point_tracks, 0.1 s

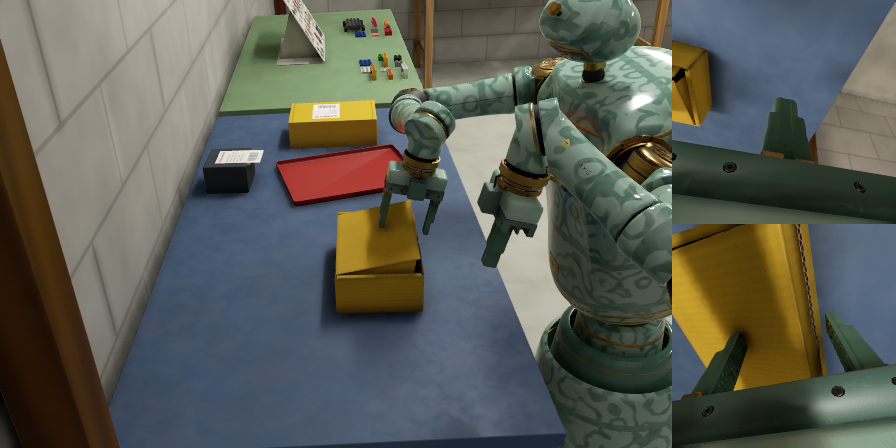R 135 0 1331, -17 85 49, 98 16 7, 78. L 232 51 1010, -22 85 48, 2 49 -87, 0. Base. Camera 768, -5 -87 -50
0: (417.5, 168.8, 1.273)
1: (379.1, 219.1, 1.328)
2: (427.5, 227.0, 1.335)
10: (517.3, 186.4, 0.953)
11: (491.3, 260.3, 1.001)
12: (488.3, 253.2, 1.019)
base: (0.000, 0.000, 0.000)

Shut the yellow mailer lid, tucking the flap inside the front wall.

0: (412.1, 173.9, 1.278)
1: (379.5, 226.5, 1.337)
2: (428.6, 230.2, 1.339)
10: (517.1, 186.6, 0.953)
11: (491.1, 260.5, 1.001)
12: (488.2, 253.4, 1.019)
